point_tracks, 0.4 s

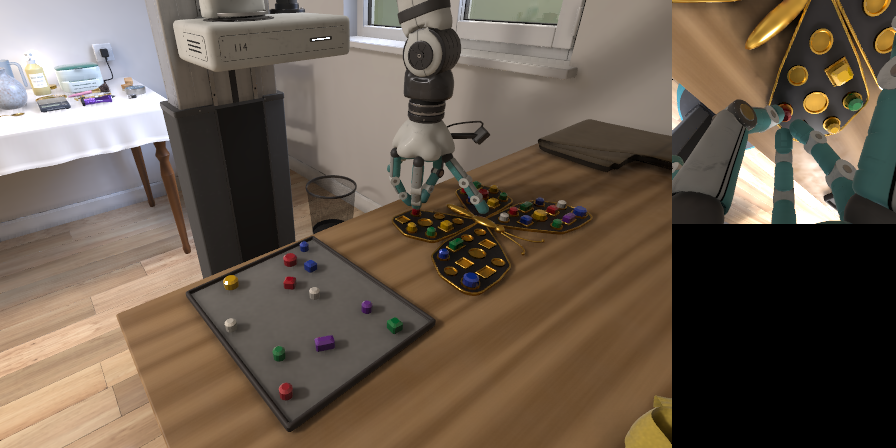R 152 -48 742, 2 86 52, -81 32 -50, 11, tips 0 -14 147, 113 -37 129, 8 11 147, -8 11 147, -111 -36 131. Camera 385, -2 -86 -52
0: (423.0, 134.2, 0.680)
1: (422.8, 194.6, 0.749)
2: (411.0, 199.4, 0.734)
3: (0.000, -0.014, 0.147)
4: (0.113, -0.037, 0.129)
5: (0.008, 0.011, 0.147)
6: (-0.008, 0.011, 0.147)
7: (-0.111, -0.036, 0.131)

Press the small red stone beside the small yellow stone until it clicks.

0: (422.8, 135.4, 0.681)
1: (420.7, 196.3, 0.748)
2: (413.0, 199.5, 0.738)
3: (0.000, -0.005, 0.147)
4: (0.112, -0.037, 0.129)
5: (0.002, 0.003, 0.149)
6: (-0.002, 0.002, 0.149)
7: (-0.113, -0.037, 0.129)
